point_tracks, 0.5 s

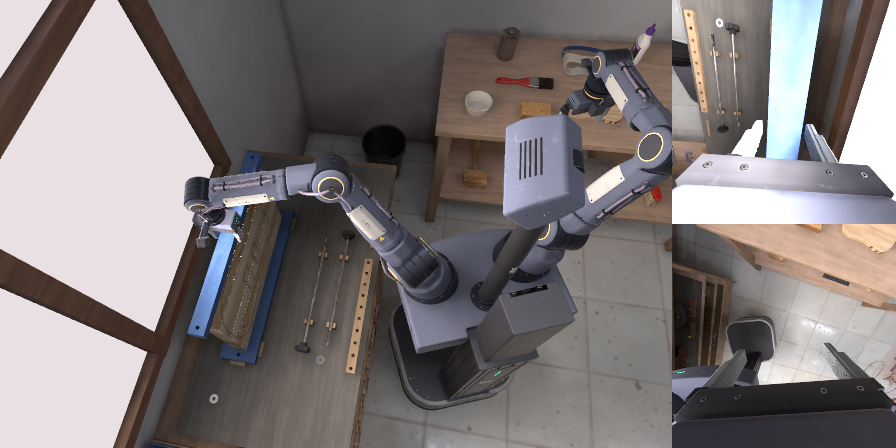R 701 -295 1331, 9 45 89, 98 -22 1, 110. L -301 32 1282, 9 45 89, -98 -13 17, 60. Base. Camera 1517, -9 -45 -89
0: (594.2, 92.1, 1.225)
1: (555.5, 126.1, 1.331)
2: (599.0, 116.3, 1.332)
10: (212.9, 214.5, 1.175)
11: (213.8, 232.7, 1.288)
12: (240.7, 236.5, 1.275)
base: (0.000, 0.000, 0.000)

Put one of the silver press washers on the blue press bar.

0: (594.3, 92.1, 1.224)
1: (555.5, 126.1, 1.330)
2: (599.1, 116.3, 1.332)
10: (208.1, 207.5, 1.141)
11: (209.5, 226.8, 1.255)
12: (237.0, 230.6, 1.241)
